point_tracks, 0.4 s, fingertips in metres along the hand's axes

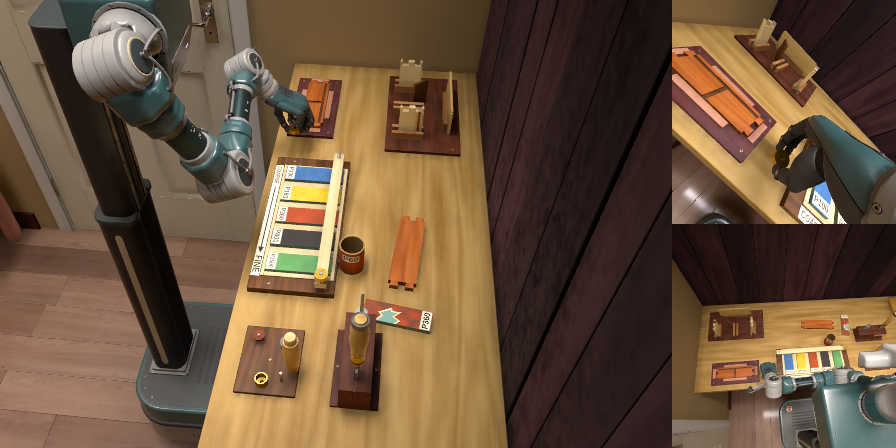R -108 -249 1624, 1 67 74, 99 -8 7, 19, tips 15 31 124, 24 65 125, 6 66 125, -10 43 56, -22 41 51. Base. Camera 1094, 0 -68 -74
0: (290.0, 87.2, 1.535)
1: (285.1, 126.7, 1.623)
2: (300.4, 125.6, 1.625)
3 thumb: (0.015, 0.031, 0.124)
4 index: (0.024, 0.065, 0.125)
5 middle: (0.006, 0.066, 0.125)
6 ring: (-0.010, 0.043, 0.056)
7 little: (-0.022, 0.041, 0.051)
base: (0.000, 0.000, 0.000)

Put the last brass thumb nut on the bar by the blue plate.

0: (309.1, 81.7, 1.475)
1: (306.6, 123.4, 1.562)
2: (315.9, 121.3, 1.566)
3 thumb: (0.017, 0.051, 0.117)
4 index: (0.023, 0.054, 0.122)
5 middle: (0.006, 0.055, 0.120)
6 ring: (-0.010, 0.043, 0.055)
7 little: (-0.021, 0.041, 0.051)
